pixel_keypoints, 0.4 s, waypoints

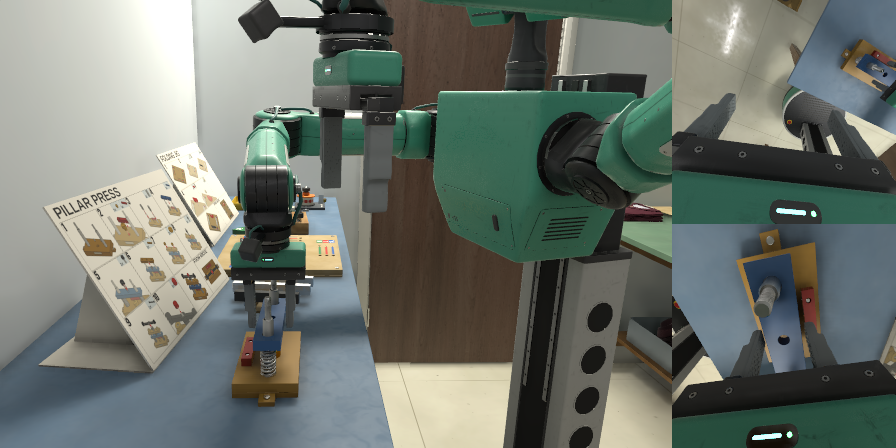R -103 150 805, 0 97 25, -100 1 -3, 48. L 14 -36 489, -2 97 24, -32 -24 92, 110. Base. Camera 431, 2 -97 -24

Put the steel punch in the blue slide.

R432529499458637499411637499 L517248500493427500540462500 B500500500
